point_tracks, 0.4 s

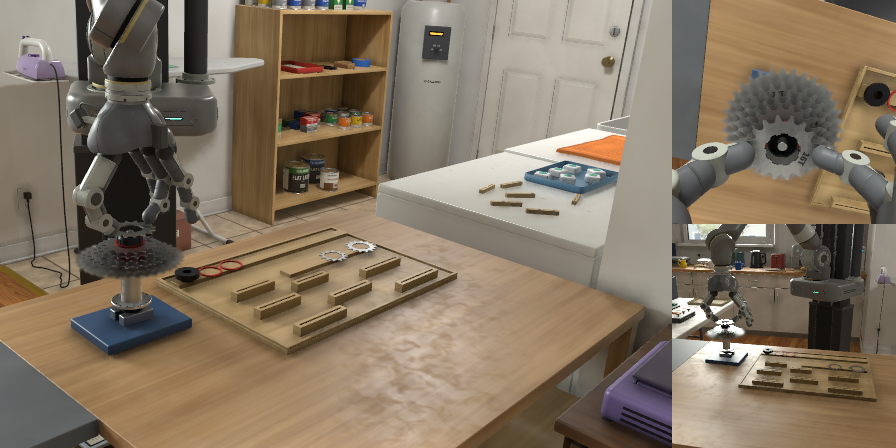R -292 -2 1055, -7 94 33, 51 -25 82, 52, tips 0 -39 163, 30 95 176, 0 36 167, -30 95 176. Base. Camera 529, 7 -94 -32
0: (128.4, 139.2, 1.015)
1: (110.9, 228.0, 1.025)
2: (148.1, 215.6, 1.084)
3: (0.000, -0.039, 0.163)
4: (0.030, 0.095, 0.176)
5: (0.000, 0.036, 0.167)
6: (-0.030, 0.095, 0.176)
base: (0.000, 0.000, 0.000)

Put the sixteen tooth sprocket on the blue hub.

0: (127.1, 144.6, 1.015)
1: (114.3, 231.8, 1.034)
2: (143.5, 221.1, 1.080)
3: (0.000, -0.033, 0.161)
4: (0.030, 0.096, 0.176)
5: (0.000, 0.027, 0.164)
6: (-0.030, 0.096, 0.176)
